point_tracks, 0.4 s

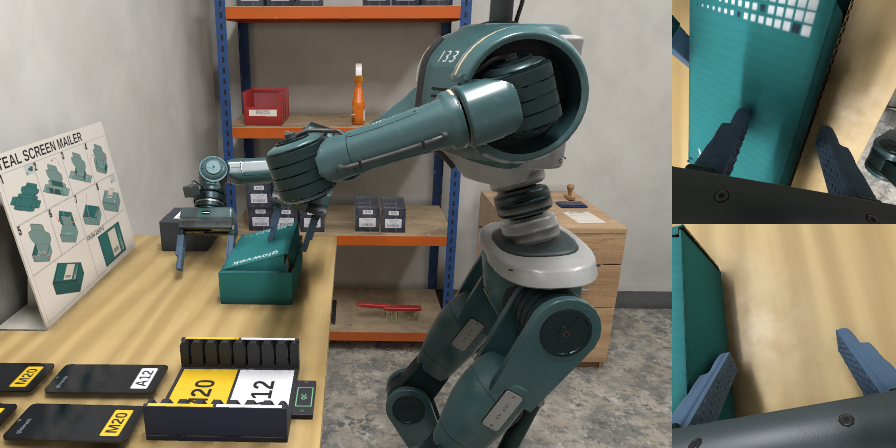R -273 84 1187, -1 94 -34, -100 -1 2, 90. L -95 32 1153, -30 91 29, 95 29 6, 59. Base. Camera 1252, 0 -95 -30
0: (208.3, 209.8, 1.228)
1: (229.5, 264.0, 1.186)
2: (176.9, 263.6, 1.188)
10: (304.5, 183.4, 1.119)
11: (306.5, 244.6, 1.156)
12: (268.7, 233.1, 1.151)
base: (0.000, 0.000, 0.000)

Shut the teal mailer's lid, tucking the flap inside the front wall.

0: (208.3, 209.8, 1.229)
1: (229.4, 264.0, 1.186)
2: (176.8, 263.6, 1.189)
10: (297.0, 184.1, 1.120)
11: (308.6, 244.5, 1.156)
12: (269.9, 238.6, 1.155)
